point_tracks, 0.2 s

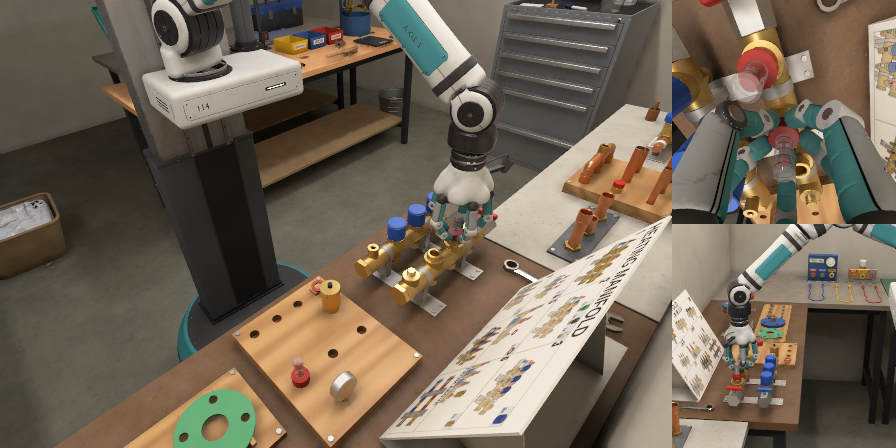R 236 13 770, 5 79 61, -47 55 -68, 25, tips 0 -20 146, 18 -10 145, 15 14 146, -9 19 145, -21 -3 145. Base. Camera 585, -5 -79 -61
0: (463.9, 176.9, 0.697)
1: (457.8, 223.2, 0.785)
2: (451.7, 236.3, 0.754)
3: (0.000, -0.020, 0.146)
4: (0.018, -0.010, 0.145)
5: (0.015, 0.014, 0.146)
6: (-0.009, 0.019, 0.145)
7: (-0.021, -0.003, 0.145)
base: (0.000, 0.000, 0.000)

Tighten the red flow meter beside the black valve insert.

0: (463.9, 176.8, 0.697)
1: (458.0, 222.8, 0.786)
2: (451.4, 236.4, 0.754)
3: (0.000, -0.022, 0.145)
4: (0.019, -0.009, 0.145)
5: (0.014, 0.015, 0.146)
6: (-0.010, 0.020, 0.145)
7: (-0.020, -0.003, 0.145)
